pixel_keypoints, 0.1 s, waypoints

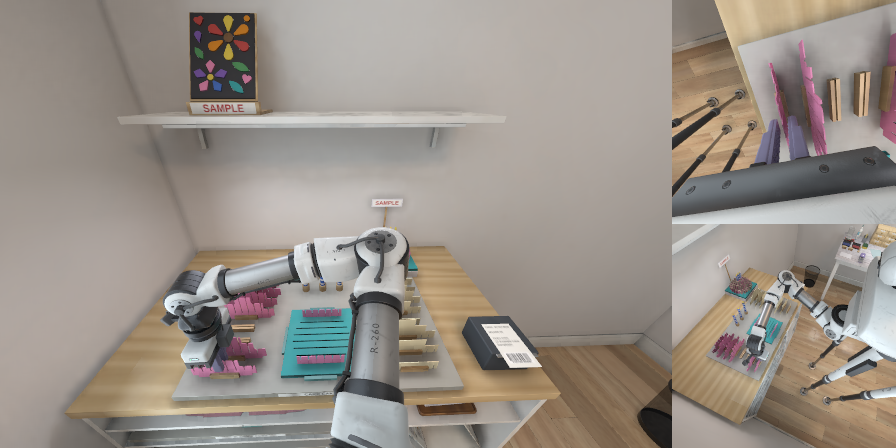R -272 324 527, 1 87 49, -3 -49 87, 13. Base. Camera 620, 0 -87 -49

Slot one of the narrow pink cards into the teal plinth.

R371657503384712515386699494 B501500500
